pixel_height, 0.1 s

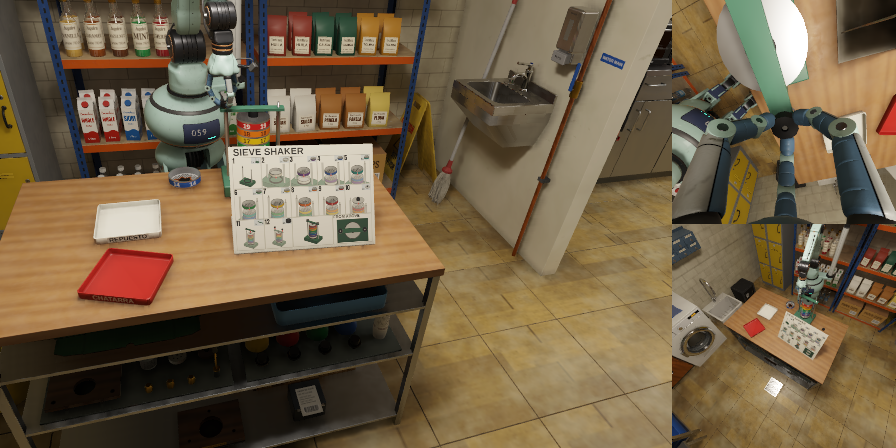R -298 571 1440, 0 100 1, -53 1 -85, 24, tips 0 -20 145, 20 8 146, -14 13 146. Base. Camera 879, 5 57 82, 100 -8 0

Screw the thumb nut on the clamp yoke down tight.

R224100309500509500501t500531480i457483466m533470467 B500500500
